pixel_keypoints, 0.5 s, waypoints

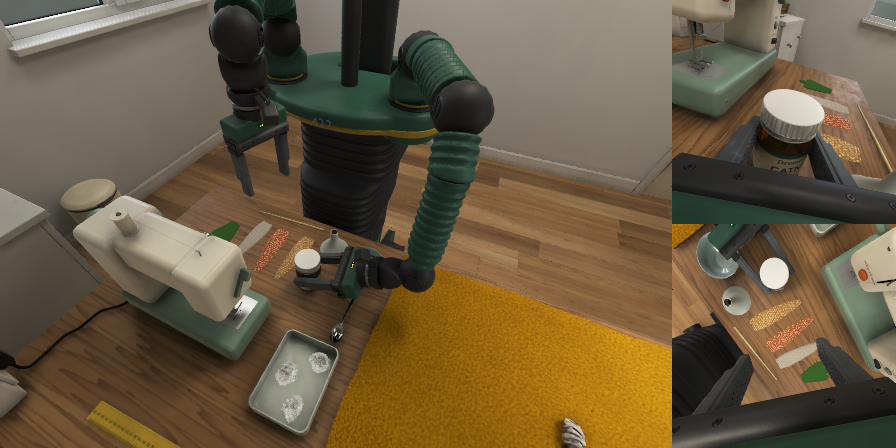R -144 -94 635, 0 69 72, -69 52 -50, 82. L -73 110 731, -90 3 44, 29 -69 66, 59. Base. Camera 655, 0 -69 -72

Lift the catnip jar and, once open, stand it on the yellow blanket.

R439377467467438474428474471 L516560472474542471463576478 B500500500
